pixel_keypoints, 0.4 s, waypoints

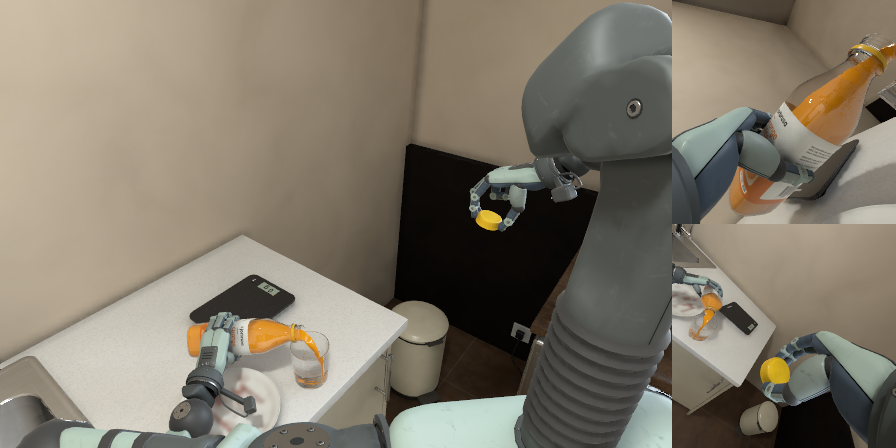R 260 -11 755, -18 80 57, -72 -50 48, 34, tips 13 15 104, 20 62 105, 5 62 105, -8 36 47. L -206 230 914, 18 0 98, 10 99 -2, 60, tips 14 -1 105, 17 -73 106, 3 -74 105, -11 -75 103. Camera 764, 0 -86 -51

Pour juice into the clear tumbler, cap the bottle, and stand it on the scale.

R681394500662497504642480495t501513497i499493499m500493498r500500500 L373687495400687497397640496t502455491i500522497m500513497r500505500
